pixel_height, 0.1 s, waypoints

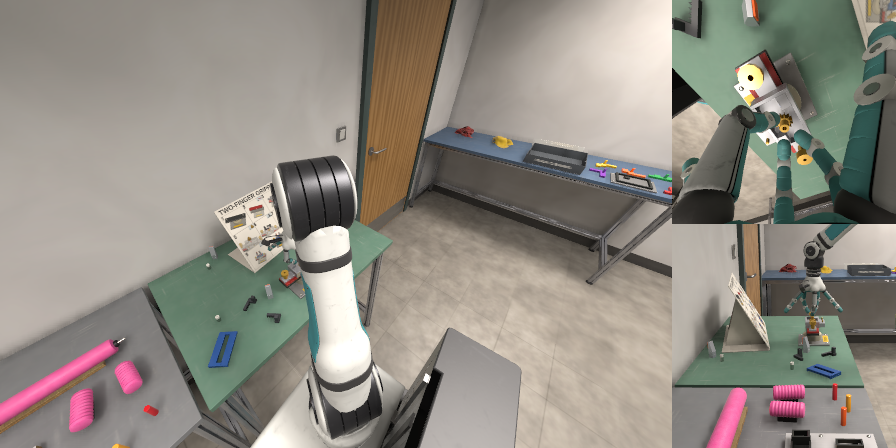R -144 638 589, 1 100 7, 57 -6 82, 26, tips 0 -21 147, 112 -36 130, 13 17 146, -12 17 146, -113 -37 129. Base. Camera 771, 0 63 78, 100 0 0

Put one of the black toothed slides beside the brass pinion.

R293257144508491503501t500500500i500500500m501501500r500501500l500500500 B500500500
